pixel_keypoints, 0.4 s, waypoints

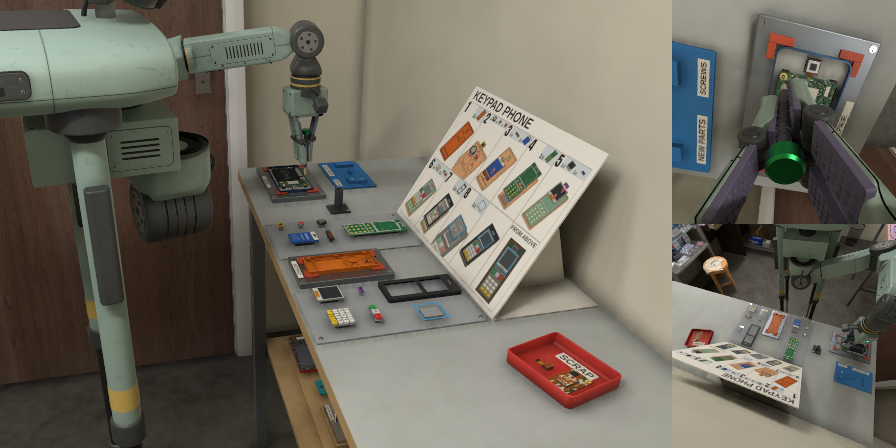R -69 -154 1472, -3 91 42, -88 17 -44, 6. Base. Camera 1420, 3 -91 -42

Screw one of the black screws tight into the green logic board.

R467315498467393500466397495 B500500500
